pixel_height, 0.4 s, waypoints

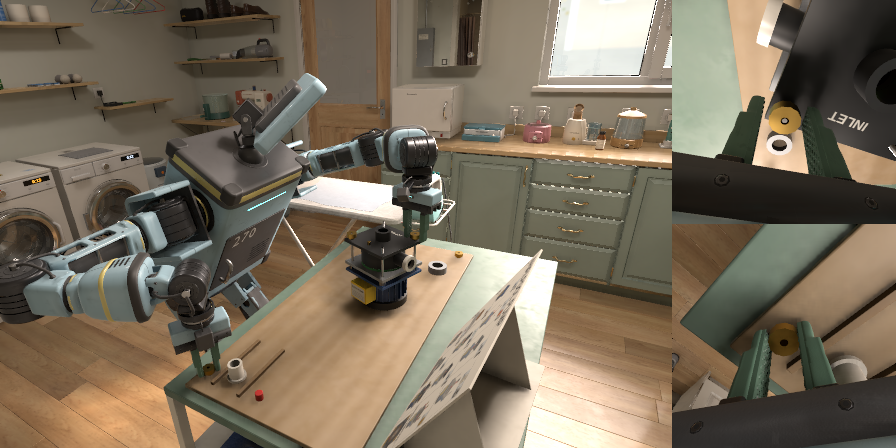R -297 606 683, 0 100 0, 87 0 50, 24. L 177 435 933, 1 100 1, -72 0 69, 34. Base. Camera 633, -2 39 92, 100 5 0

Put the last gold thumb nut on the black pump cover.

R206359046500494500487 L415227214500497500500 B500500500
